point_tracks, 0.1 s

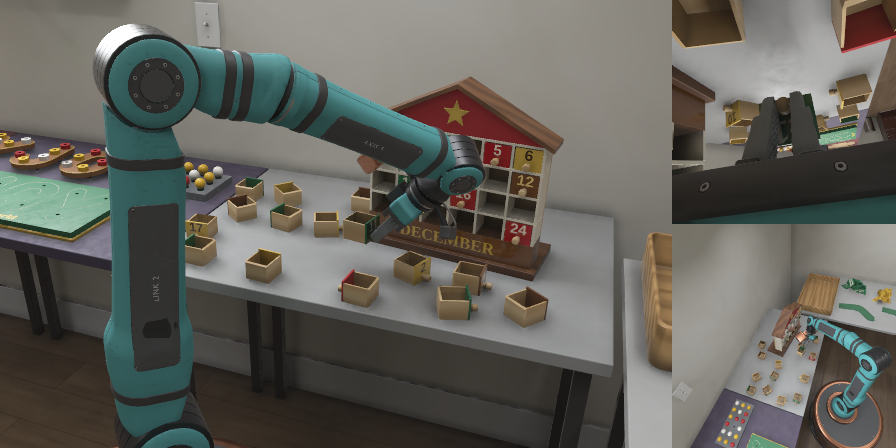R 86 18 1303, -55 54 63, -54 35 -77, 13. Base. Camera 671, 1 -90 -43
0: (418.1, 197.8, 1.227)
1: (383.2, 229.5, 1.316)
2: (375.2, 235.6, 1.291)
base: (0.000, 0.000, 0.000)

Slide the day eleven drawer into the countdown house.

0: (429.2, 192.6, 1.191)
1: (401.7, 222.2, 1.293)
2: (390.9, 226.1, 1.276)
